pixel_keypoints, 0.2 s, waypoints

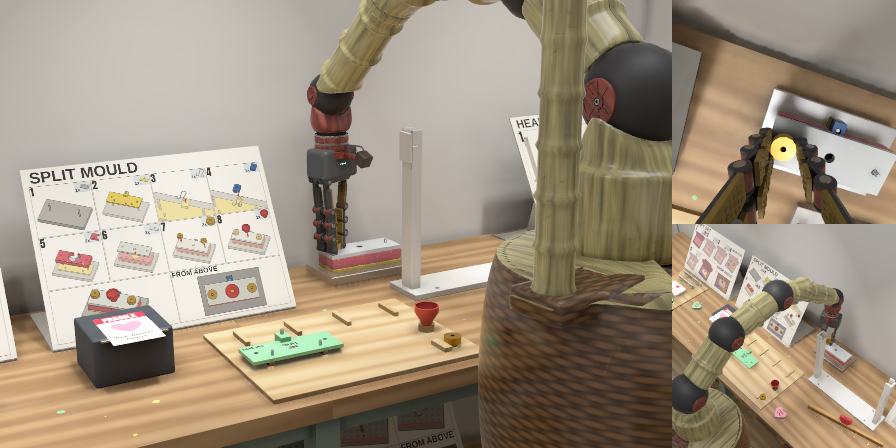R -4 30 1907, 2 97 25, 65 -20 73, 25. Camera 604, -1 -96 -26

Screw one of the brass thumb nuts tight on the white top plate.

R495429500494523505499519496
